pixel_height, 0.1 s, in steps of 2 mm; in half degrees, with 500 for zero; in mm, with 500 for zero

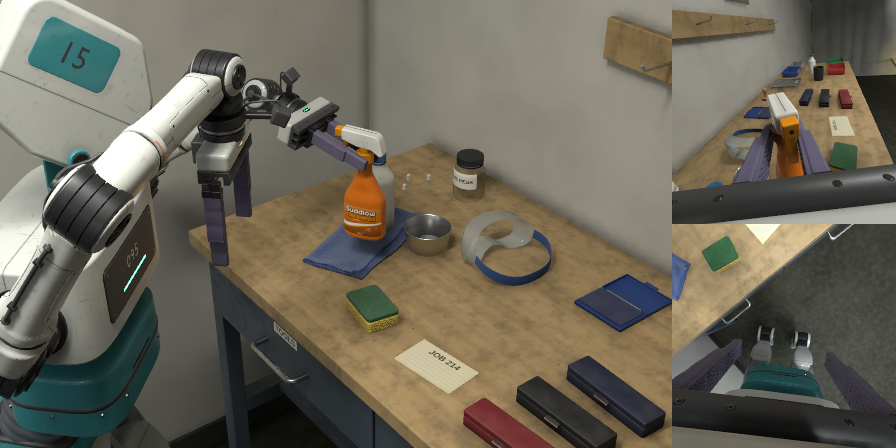R -176 797 1272, 0 100 0, -17 0 -99, 128. L 38 873 1642, 78 27 -56, -58 0 -81, 32. Camera 1981, -1 53 85, 100 2 0

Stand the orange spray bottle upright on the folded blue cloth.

R231231592500500500500 L353160547499504499493
